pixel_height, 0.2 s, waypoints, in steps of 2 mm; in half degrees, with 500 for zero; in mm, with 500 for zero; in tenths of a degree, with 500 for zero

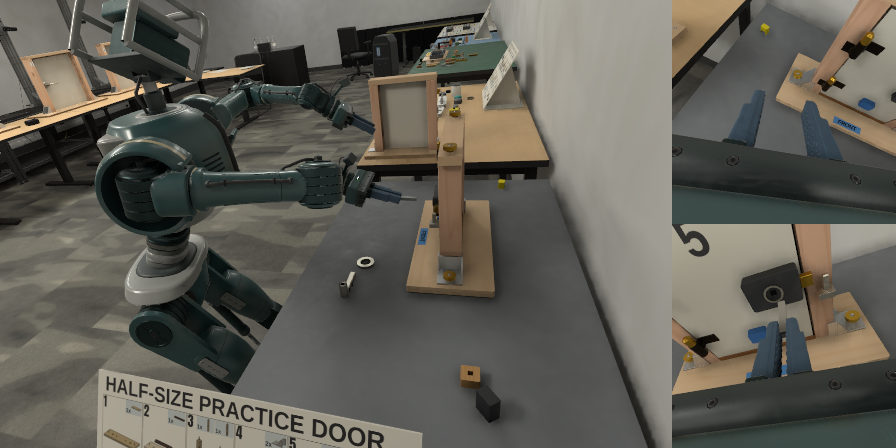R 90 450 931, 91 30 -27, -30 5 -95, 7. L 58 347 1228, 82 57 -3, -3 -1 -100, 39. Base. Camera 1378, -7 48 88, 99 14 0

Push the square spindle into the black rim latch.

R400195462492499498493 L370127515500500500500 B500500500
